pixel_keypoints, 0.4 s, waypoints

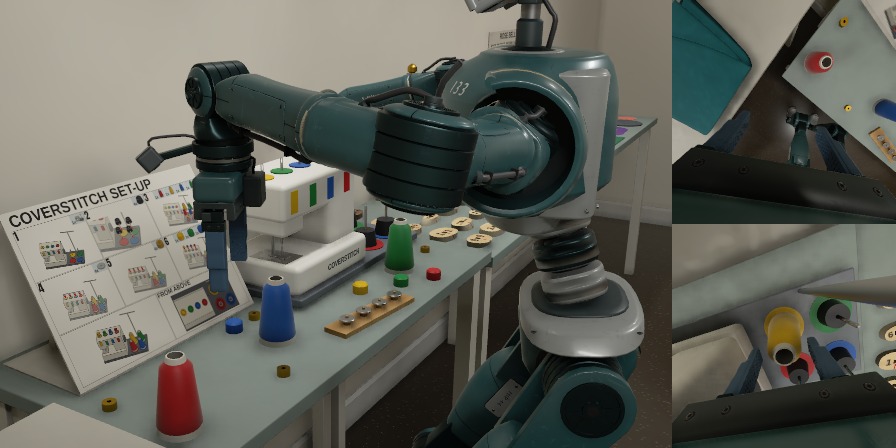R -25 -74 1820, -1 95 30, 59 -24 77, 63. L -128 49 923, 1 95 30, 10 -30 95, 91. Base. Camera 599, 0 -96 -30

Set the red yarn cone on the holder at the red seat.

R505281449495366448514357452 L342521614369630590325667632 B500500500
